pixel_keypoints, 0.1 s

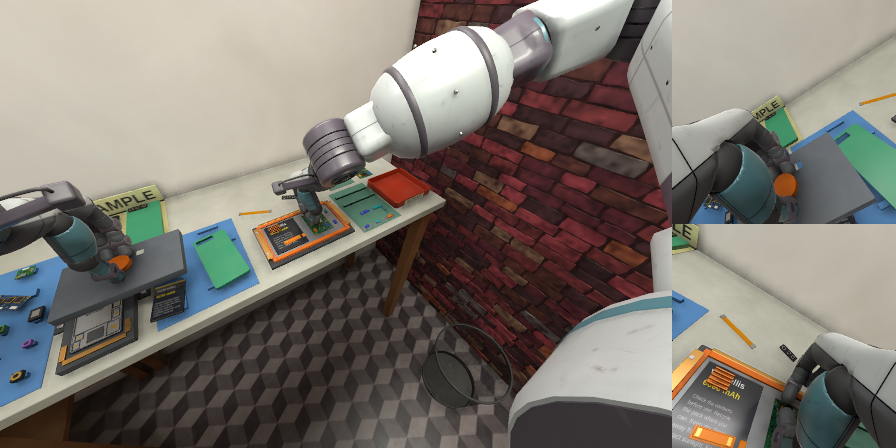R -71 -22 601, 0 71 70, -42 -63 65, 0, tips 24 43 133, 27 71 136, 9 55 86. L -360 62 377, 1 69 72, 53 61 -59, 28, tips 21 -35 154, 34 -83 155, 9 -83 155. Base. Camera 427, 0 -71 -70

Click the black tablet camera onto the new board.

R467426499t501509497i502492496m500500496 L211474500278566513279545488t501491498i499506499m500505499 B500500500
